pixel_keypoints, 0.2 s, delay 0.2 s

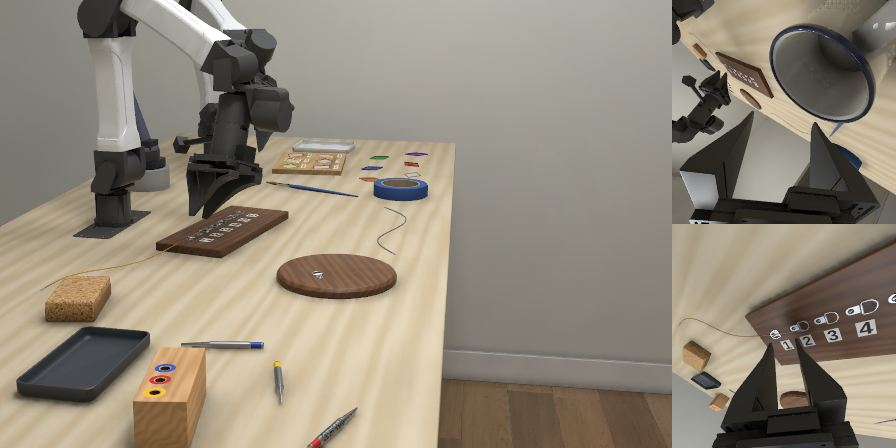R -229 -22 1538, -14 99 -7, 57 14 81, 29. L -187 -180 1935, 18 79 -59, 63 37 68, 75. Camera 432, 1 -97 -26

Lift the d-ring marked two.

R380384519363482515376489518 L404312500
